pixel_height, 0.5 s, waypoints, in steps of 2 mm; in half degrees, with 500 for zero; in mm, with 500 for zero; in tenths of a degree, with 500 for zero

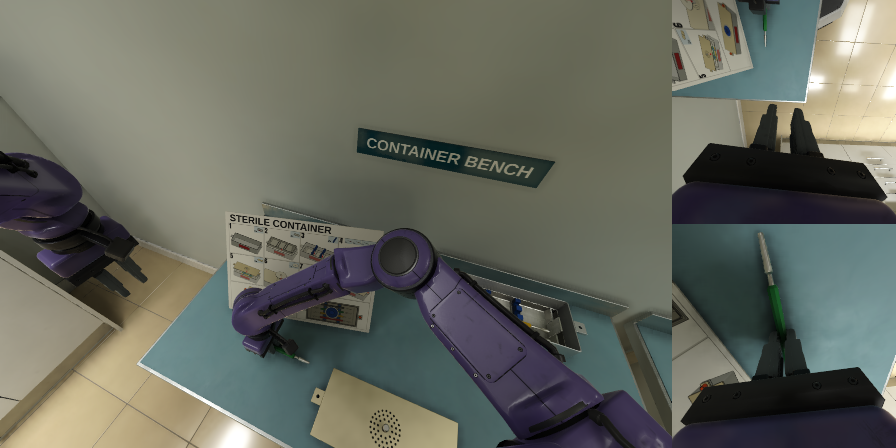R -172 704 231, 0 100 0, -37 0 -93, 10. L -378 401 241, 0 100 0, -49 0 -87, 22. Base. Camera 1538, 0 72 70, 100 0 0

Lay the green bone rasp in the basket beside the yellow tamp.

R266335450500500500490 L128281569 B500500500
